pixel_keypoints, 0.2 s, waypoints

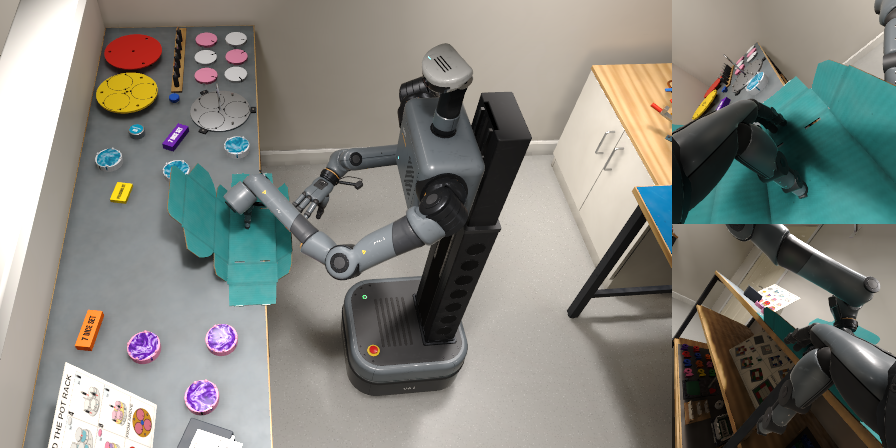R -88 -14 1997, -38 85 35, -46 16 -87, 96, tips 17 -19 119, 30 113 120, 6 113 121, -18 110 119. L -280 -41 1972, -8 59 80, 12 81 -58, 90, tips 17 7 124, 28 -100 125, 6 -100 125, -17 -100 121. Base. Camera 2408, 5 -62 -79

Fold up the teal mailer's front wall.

R478437491473482493454491493t500500499i500500500m500500500r499505497 L409448508411504507411467505t501497501i500500500m500498500r500500500 B500500500
